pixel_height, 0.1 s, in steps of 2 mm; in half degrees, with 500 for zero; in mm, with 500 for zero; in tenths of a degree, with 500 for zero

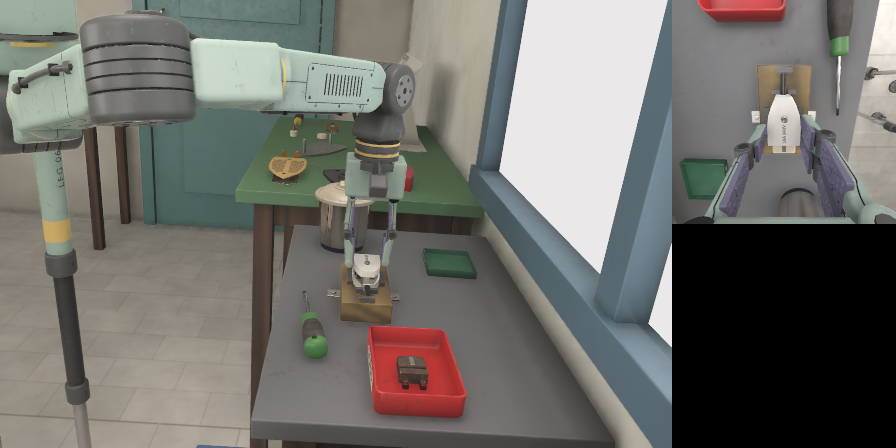R 70 340 808, 0 100 0, -100 0 1, 40. Base. Camera 1123, 2 35 94, 100 -6 0

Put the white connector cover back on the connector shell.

R366252391500500500495 B500500500
